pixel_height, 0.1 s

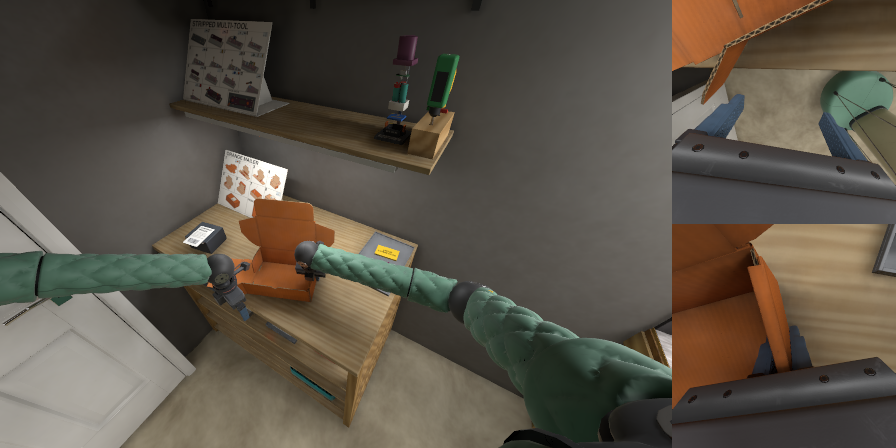R -85 831 615, 4 97 25, 99 0 -16, 16. L -342 790 461, 0 100 0, 74 0 -67, 100. Base. Camera 852, 0 66 75, 100 0 0

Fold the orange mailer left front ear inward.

R314278012502500500499 L233300062
